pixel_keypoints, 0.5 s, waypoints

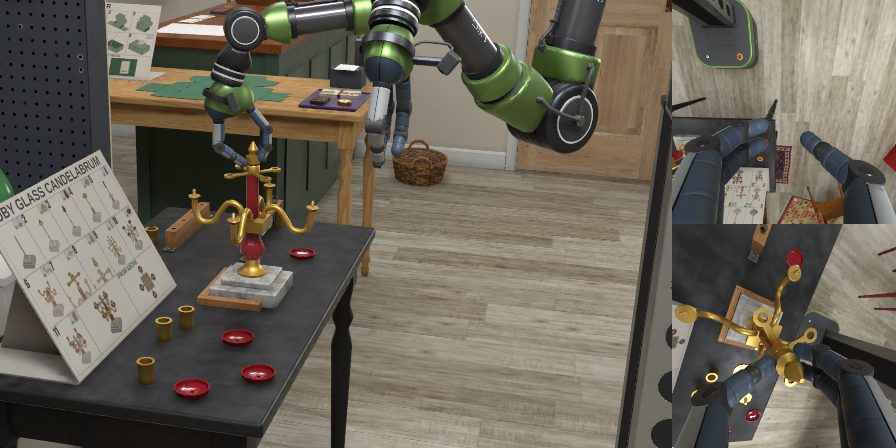R -159 -125 1855, 31 86 40, 91 -39 16, 19, tips 0 -18 145, 12 18 146, -12 18 146. L 59 -94 1245, -4 94 35, -29 32 -90, 34, tips 0 26 146, 12 -25 146, -12 -25 147. Base. Camera 1491, 3 -95 -32

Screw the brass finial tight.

R398312490406407494423387505t500494500i500506500m500506500 L552243500541395498553377502t500500500i500500500m500499500 B500501500
